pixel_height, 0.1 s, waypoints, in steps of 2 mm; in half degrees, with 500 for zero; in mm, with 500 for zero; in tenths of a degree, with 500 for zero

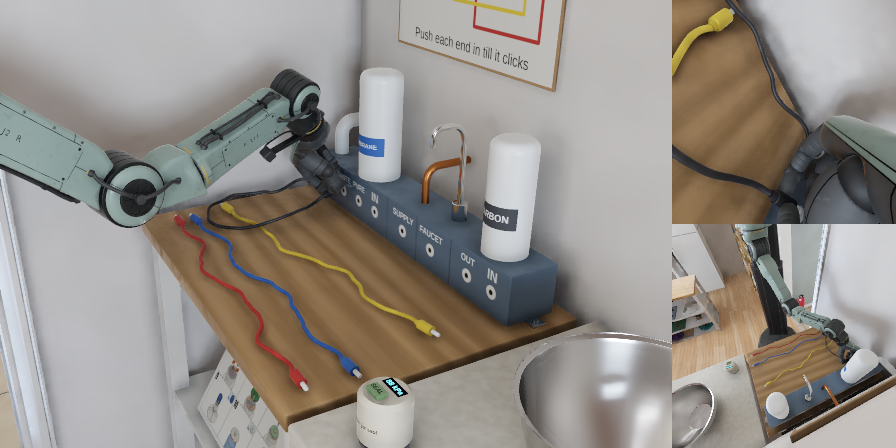R -7 567 1388, 53 84 2, -36 20 91, 0, tips 16 42 128, 26 68 131, 8 54 76, -14 52 67. Base. Camera 1465, 0 41 91, 100 0 0

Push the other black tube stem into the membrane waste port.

R328197448511494494501t505516491i501485489m500500500r500500500 B500500500
